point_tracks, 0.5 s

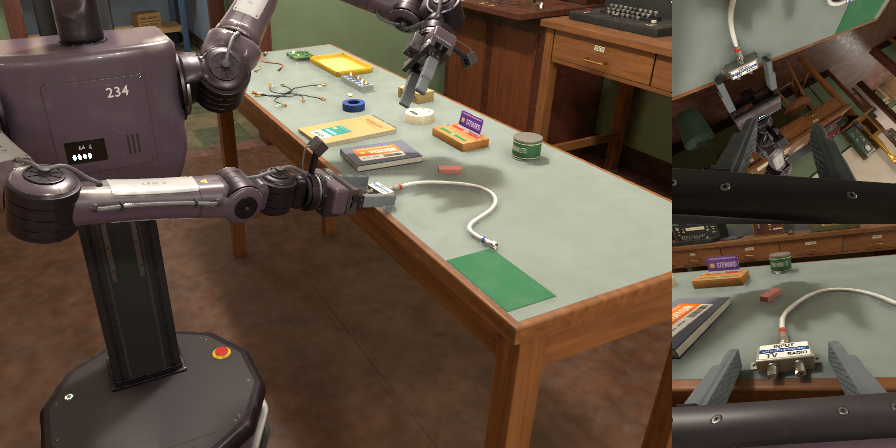R 73 -64 1170, 85 -4 52, 49 41 -77, 84. L 145 -242 1163, -35 87 -36, 37 -22 -90, 50. Camera 1312, -2 -88 -47
0: (318.3, 190.0, 1.108)
1: (359.6, 179.2, 1.210)
2: (389.4, 199.4, 1.130)
10: (431.4, 43.9, 1.206)
11: (422.1, 85.1, 1.132)
12: (403.7, 100.6, 1.195)

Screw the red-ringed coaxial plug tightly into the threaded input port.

0: (284.1, 180.9, 1.065)
1: (329.9, 170.5, 1.167)
2: (358.7, 190.8, 1.087)
10: (431.3, 43.8, 1.206)
11: (421.9, 84.9, 1.131)
12: (403.5, 100.5, 1.195)
